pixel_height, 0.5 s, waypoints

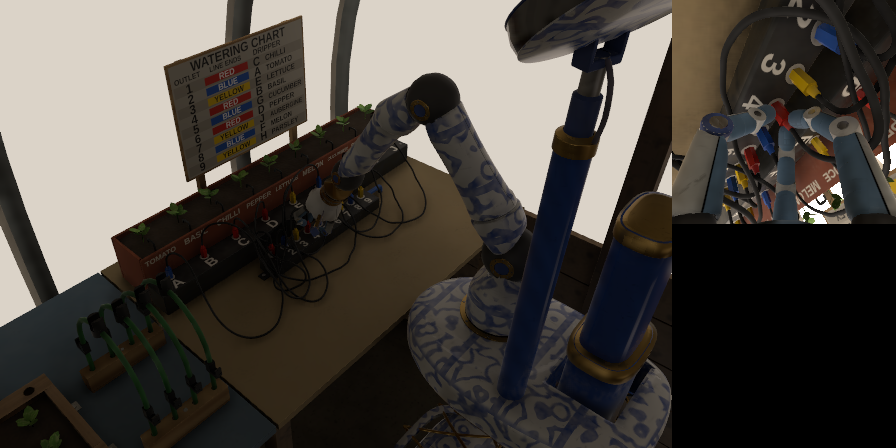R -84 971 1246, -40 84 37, -61 -54 57, 13, tips 0 -18 147, 10 8 144, -8 8 142. Base. Camera 1037, -1 62 79, 100 1 0

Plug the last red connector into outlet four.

R307224058499500499487t500499500i490494495m506493497 B500500500
